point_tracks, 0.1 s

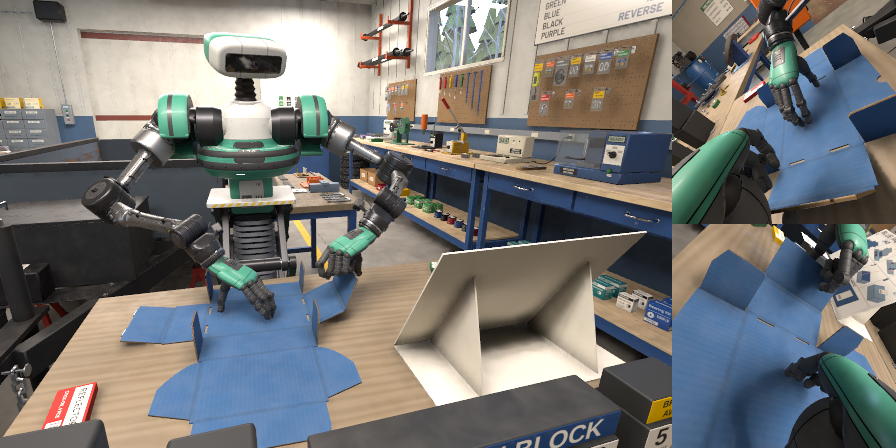R -212 199 861, 2 96 28, 99 1 -10, 96, tips 15 -13 122, 21 106 124, 3 111 124, -12 107 121, -28 103 103. L 6 134 872, -14 97 20, 85 1 53, 29, tips 16 -16 107, 16 -77 107, 6 -43 74, -10 -40 66, -22 -39 59. Base. Camera 1252, 0 -96 -29
0: (239.9, 260.1, 0.827)
1: (220.8, 307.2, 0.866)
2: (268.8, 308.7, 0.855)
3: (0.015, -0.013, 0.122)
4: (0.021, 0.106, 0.124)
5: (0.003, 0.111, 0.124)
6: (-0.012, 0.107, 0.121)
7: (-0.028, 0.103, 0.103)
10: (344.6, 230.6, 0.848)
11: (345.9, 278.6, 0.885)
12: (328.5, 280.1, 0.859)
13: (0.016, -0.016, 0.107)
14: (0.016, -0.077, 0.107)
15: (0.006, -0.043, 0.074)
16: (-0.010, -0.040, 0.066)
17: (-0.022, -0.039, 0.059)
base: (0.000, 0.000, 0.000)

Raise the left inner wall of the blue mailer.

0: (240.0, 265.1, 0.831)
1: (220.7, 310.8, 0.871)
2: (266.6, 313.4, 0.861)
3: (0.015, -0.008, 0.123)
5: (0.005, 0.092, 0.128)
7: (-0.028, 0.105, 0.103)
10: (344.6, 231.3, 0.847)
11: (345.8, 279.3, 0.884)
12: (328.5, 280.9, 0.858)
13: (0.015, -0.016, 0.107)
14: (0.016, -0.077, 0.108)
17: (-0.021, -0.039, 0.060)
